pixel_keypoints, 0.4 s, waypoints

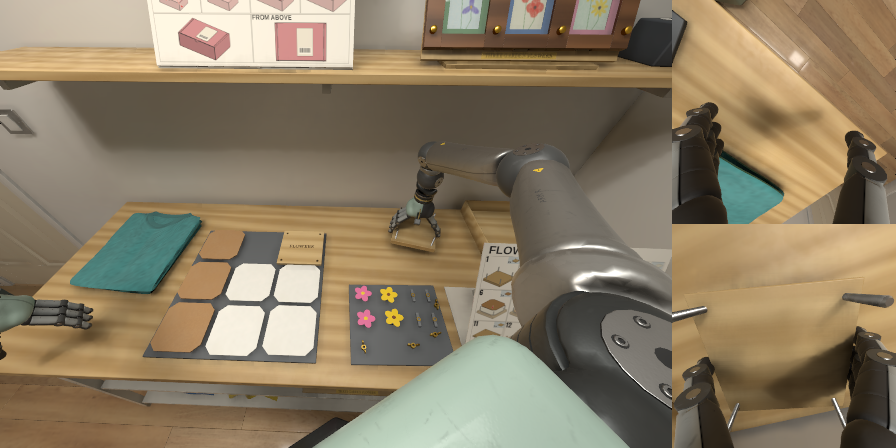R 285 22 902, 0 71 70, -96 -20 21, 126, tips 0 -87 138, 23 78 144, 0 79 144, -23 79 144. L -692 264 580, 1 71 70, -84 38 -37, 126, tips 0 81 142, 23 -80 144, 0 -80 144, -23 -80 144. Base. Head -27 45. Camera 695, 0 -71 -71

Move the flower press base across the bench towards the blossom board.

R560485450576527461534519450t500518508i500491504m500490504r500490504 L160630501t500500499i500500500m500500500r500500500 B500500500
